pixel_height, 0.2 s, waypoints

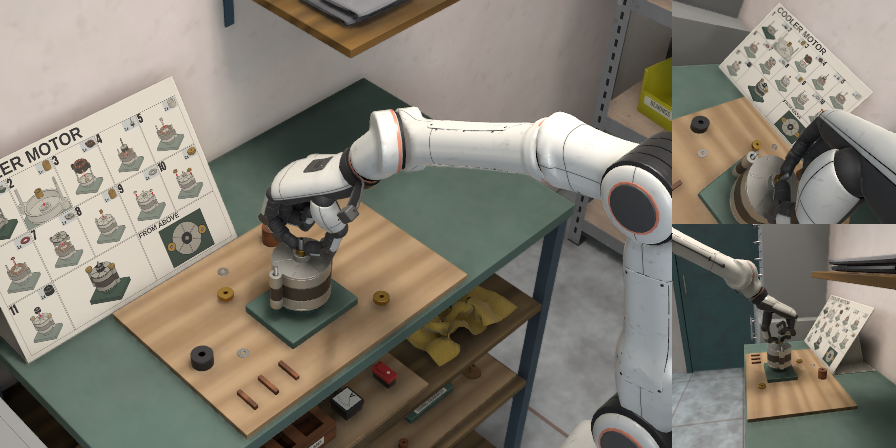R -32 1187 1257, -2 100 2, -88 -3 47, 0, tips 25 50 154, 26 81 156, 9 62 98, -14 58 87, -30 57 79. Camera 1325, 1 67 74, 100 -2 0

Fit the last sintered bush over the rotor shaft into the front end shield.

R301254128499485500500t501509497i501492497m500500499r500501499l500500499
